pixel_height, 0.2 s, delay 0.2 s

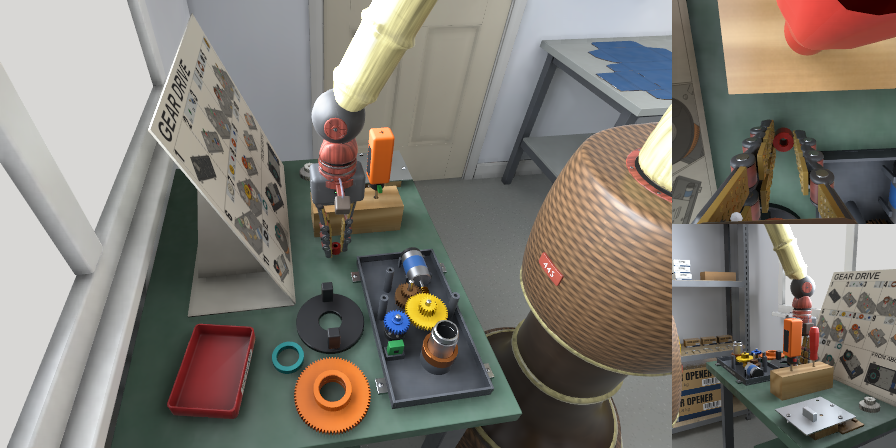R 9 583 564, 0 100 -1, 99 0 15, 20. Base. Camera 617, 1 69 73, 100 -2 0

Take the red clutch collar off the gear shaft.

R334247019500500500515 B500500500
